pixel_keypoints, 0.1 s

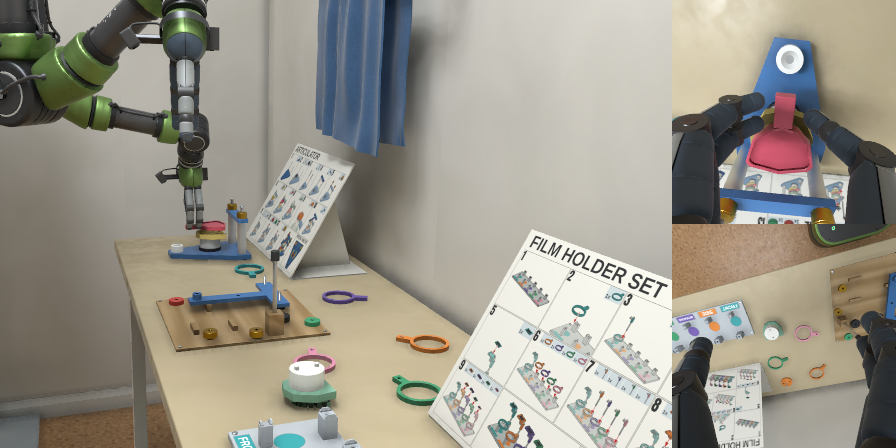R -208 -138 1006, -3 97 22, -21 -22 95, 126, tips 0 -75 146, 12 74 147, -12 74 147. L -359 -8 1814, 0 98 19, -35 -17 92, 34, tips 0 26 145, 12 -25 147, -12 -25 146. Base. Camera 481, 3 -98 -22

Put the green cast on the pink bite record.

R349218500t500500500i500500500m500500500 L354410489352478497358486481t500515500i500484500m500485500 B500500500
